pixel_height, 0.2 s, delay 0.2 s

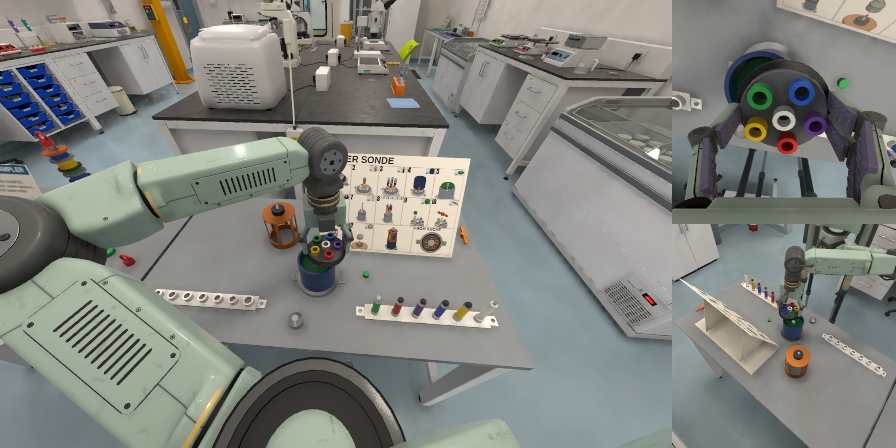R -25 428 351, 0 100 0, 99 0 15, 86. Base. Camera 581, 0 71 71, 100 0 0

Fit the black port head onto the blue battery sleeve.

R315247143500470500491 B500500500
